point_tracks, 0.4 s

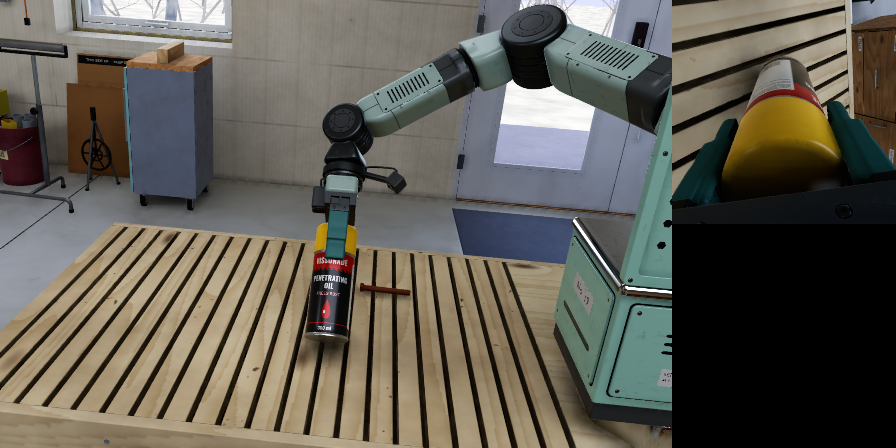R -1 54 994, -10 94 -33, -1 -34 -94, 66. Camera 550, 7 -92 -39
0: (341.7, 187.0, 1.034)
1: (334.7, 265.3, 1.034)
2: (334.1, 249.6, 0.953)

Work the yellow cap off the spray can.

0: (341.9, 188.7, 1.042)
1: (334.9, 265.5, 1.040)
2: (334.4, 252.9, 0.968)
